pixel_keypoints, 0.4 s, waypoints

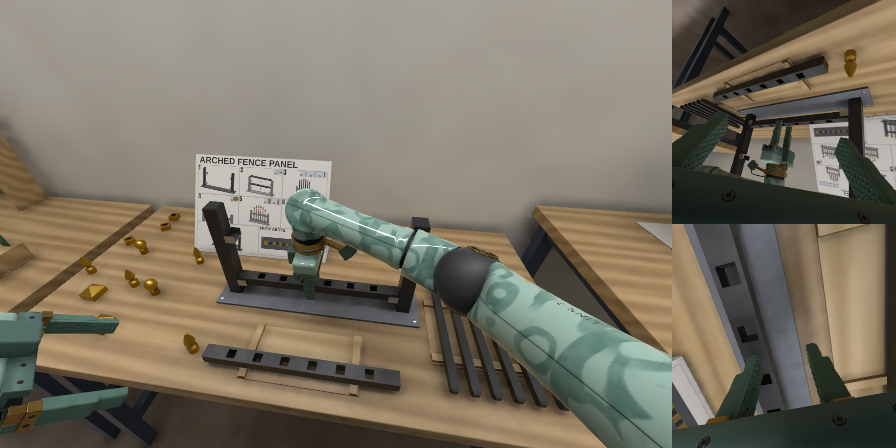R -54 142 615, 0 81 59, -14 58 -80, 46. L -300 177 350, 56 31 76, -62 -46 64, 110. Base. Head -14 36. Camera 563, 0 -81 -58

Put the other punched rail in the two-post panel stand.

R453634265464668304455718284 B500500500
